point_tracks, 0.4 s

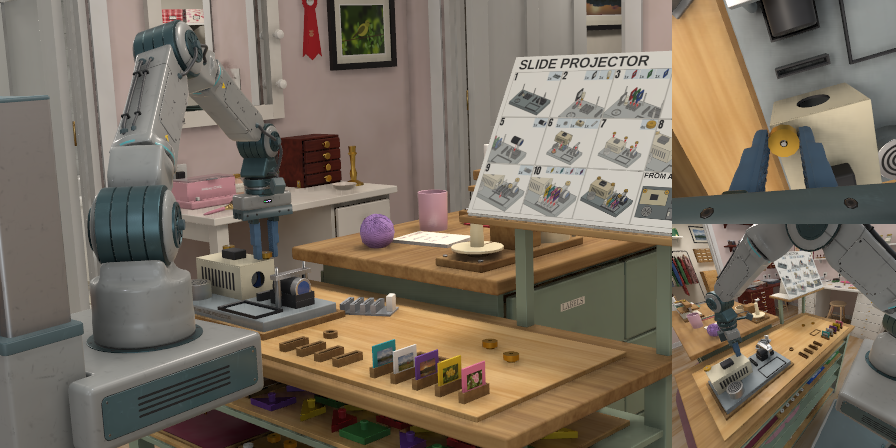R -142 57 1999, 5 98 17, -85 13 -51, 25. Base. Camera 505, -5 -98 -17
0: (260.7, 192.2, 1.979)
1: (274.4, 249.4, 2.011)
2: (254.7, 252.7, 1.988)
base: (0.000, 0.000, 0.000)

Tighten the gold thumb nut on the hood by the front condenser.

0: (260.9, 192.2, 1.978)
1: (269.4, 251.1, 1.996)
2: (259.7, 251.3, 1.999)
